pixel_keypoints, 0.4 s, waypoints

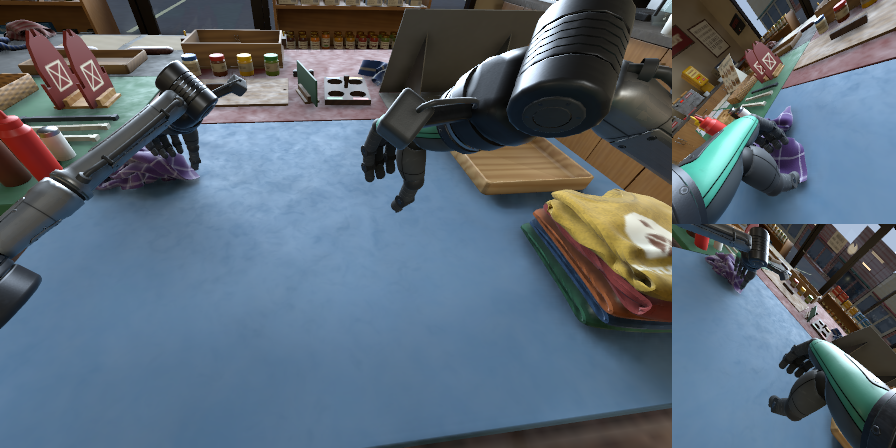R 66 -49 376, -8 60 79, -44 -74 52, 44, tips 15 17 124, 21 77 126, 4 77 125, -13 77 122, -28 79 109. L -320 -143 600, -18 60 78, 76 58 -28, 45, tips 15 -17 125, 21 -77 125, 4 -77 125, -12 -78 122, -27 -79 109. Base. Head -6 30. Camera 381, 3 -71 -71

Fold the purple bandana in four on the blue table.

R575317501563470498535419504t500500500i500500500m500499500r500499500l500499500 L336349551362432536345415537t500500500i500499500m500500500l500499500
